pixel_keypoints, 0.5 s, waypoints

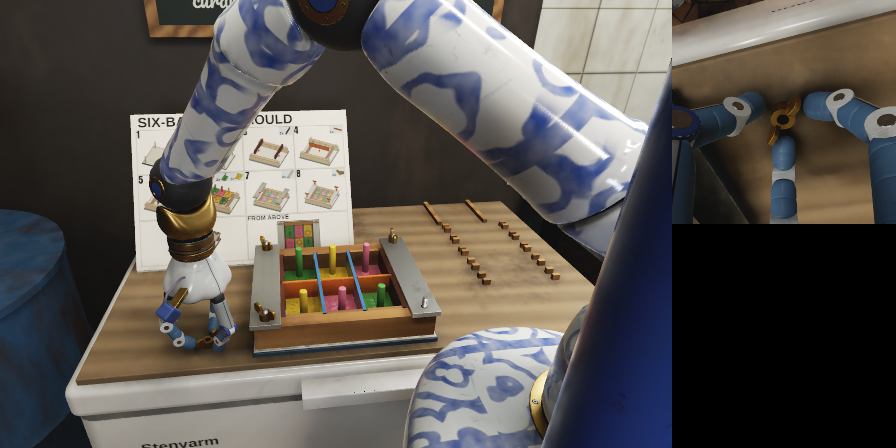R -194 169 665, -1 89 46, -81 -28 52, 31, tips 0 -23 147, 21 12 146, -20 12 147. Base. Camera 1336, 1 -89 -46

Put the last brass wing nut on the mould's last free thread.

R360566500380673505364659494t500509500i494496500m506497500 B500500500
